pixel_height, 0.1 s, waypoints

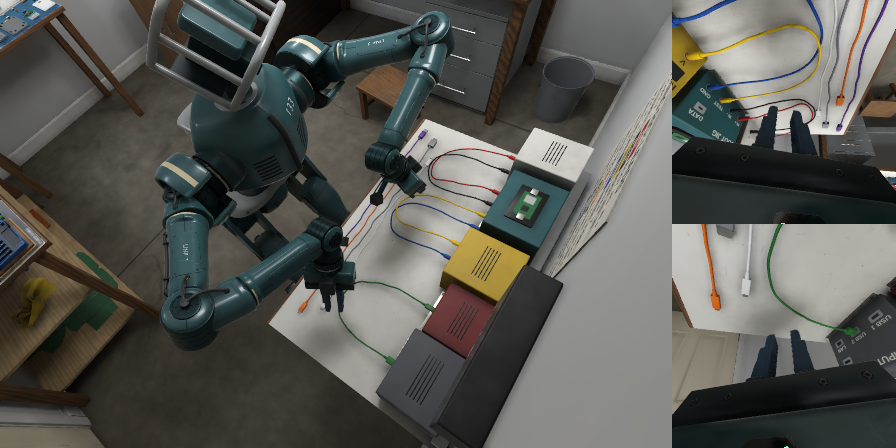R -142 883 272, -4 89 -46, 100 0 -9, 20. L 82 852 574, 41 88 23, -51 1 86, 19. Base. Camera 982, -14 86 48, 99 15 0

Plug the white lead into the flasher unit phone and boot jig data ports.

R324297082499531501500 L415162129500465500500 B500499500
